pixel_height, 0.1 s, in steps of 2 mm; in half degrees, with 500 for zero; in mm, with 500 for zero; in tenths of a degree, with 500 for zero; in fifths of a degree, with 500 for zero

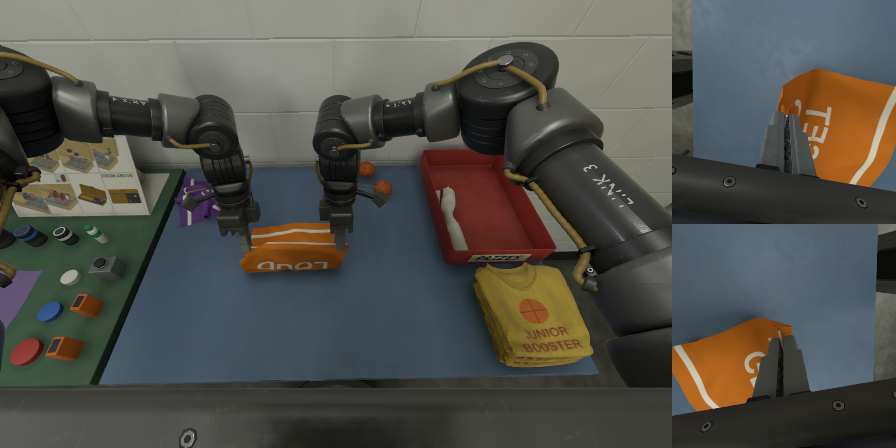R 10 554 340, 1 95 -31, 3 -31 -95, 2. L -210 554 334, 1 95 -31, -3 31 95, 3. Base. Head 0 54. Camera 1510, 0 81 58, 100 0 0

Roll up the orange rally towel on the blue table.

R340256466491500499499 L246259466491500500499 B500500500 E500500
